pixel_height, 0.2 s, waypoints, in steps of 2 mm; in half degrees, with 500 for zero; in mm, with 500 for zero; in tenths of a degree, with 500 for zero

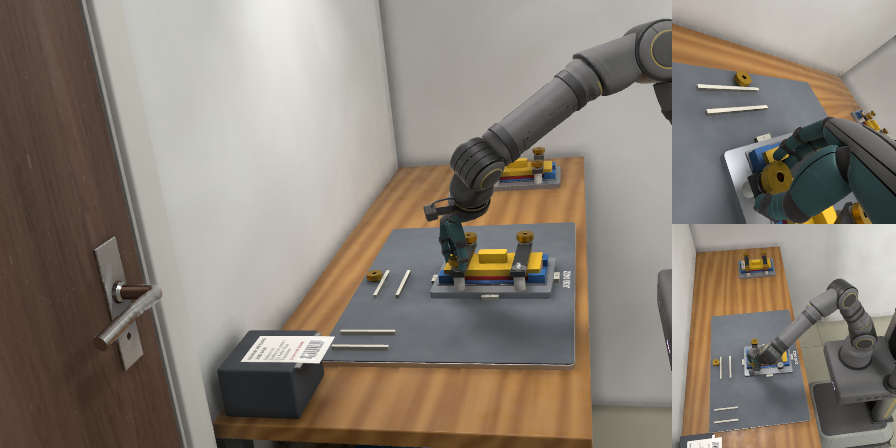R 135 504 1255, 0 100 0, -18 0 98, 36, tips 13 14 104, 20 63 105, 5 64 105. Base. Camera 1338, -4 31 95, 99 14 0

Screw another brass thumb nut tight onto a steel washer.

R457259417500430500499t500500500i500500500m500500500 B500500500
